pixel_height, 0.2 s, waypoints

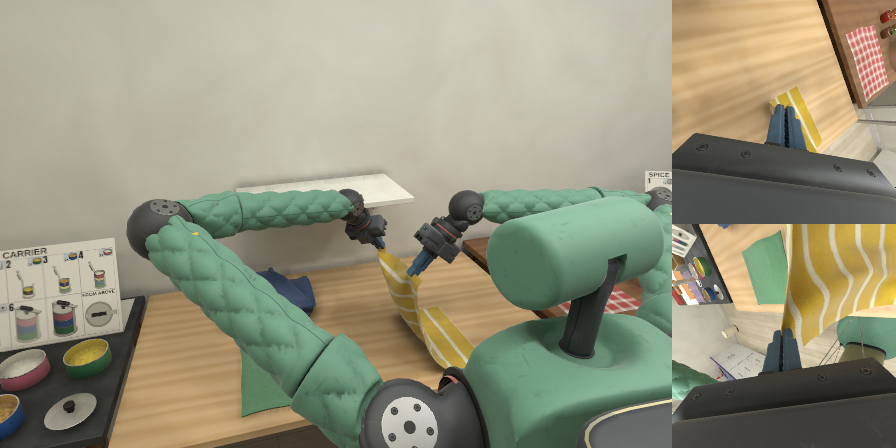R 184 543 911, -62 77 -16, 74 64 19, 2. L 120 571 1124, 47 79 39, 86 -31 -41, 2. Base. Camera 850, -1 41 91, 100 2 0

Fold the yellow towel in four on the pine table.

R406280285500500500499 L373251257500500500501 B500500500
